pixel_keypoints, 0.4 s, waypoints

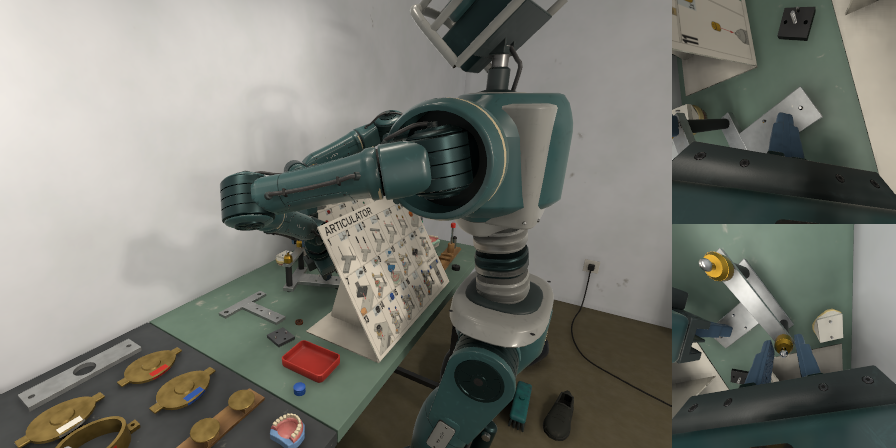R -108 51 1115, 2 94 33, -81 -18 55, 30. L -26 146 1062, 14 62 77, 46 65 -61, 0. Base. Camera 510, -1 -95 -32

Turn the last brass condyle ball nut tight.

R461466502472522518455525484 L483543503491583502488575502 B500500500
